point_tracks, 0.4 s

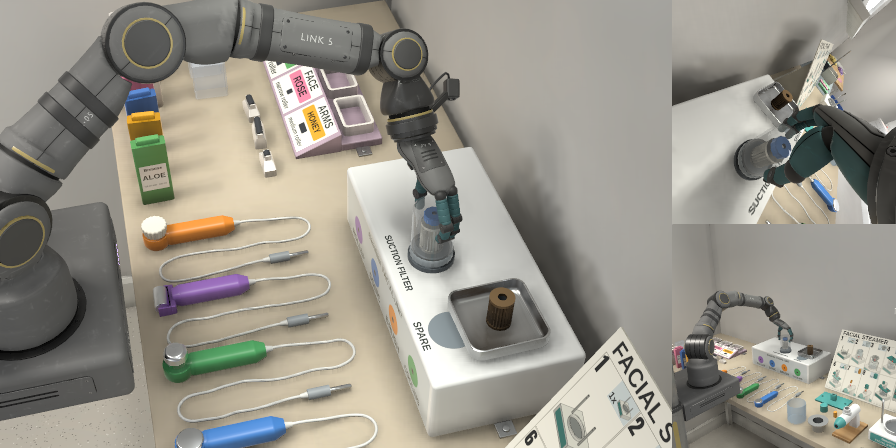R 129 -9 1280, 2 72 70, 36 65 -67, 53, tips 7 6 104, 21 72 105, 5 73 105. Base. Camera 960, -1 -72 -70
0: (438.7, 145.7, 1.196)
1: (421.7, 198.7, 1.305)
2: (445.8, 234.8, 1.256)
3: (0.007, 0.006, 0.104)
4: (0.021, 0.072, 0.105)
5: (0.005, 0.073, 0.105)
base: (0.000, 0.000, 0.000)

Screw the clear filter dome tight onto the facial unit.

0: (439.5, 132.7, 1.183)
1: (414.8, 182.1, 1.299)
2: (453.9, 229.2, 1.235)
3: (0.011, -0.009, 0.104)
4: (0.019, 0.085, 0.105)
5: (0.004, 0.088, 0.105)
